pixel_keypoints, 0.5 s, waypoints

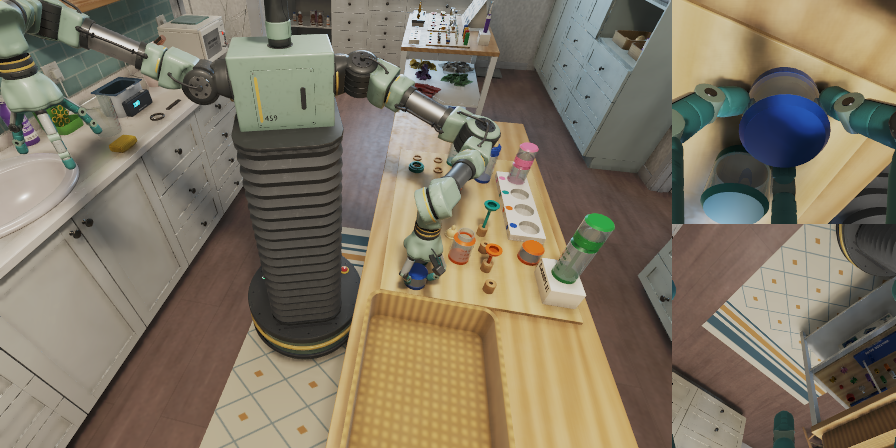R -579 -166 751, 1 73 68, 99 -8 8, 142, tips 0 -82 147, 71 41 147, -71 41 147. L 213 129 932, 0 73 68, -75 45 -48, 53, tips 0 35 146, 30 -17 146, -30 -17 146. Base. Camera 780, 0 -73 -68

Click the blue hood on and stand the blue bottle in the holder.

R195298500188386500268378500 L597481462582543468594525464t500484495i480512491m520511492 B500500500
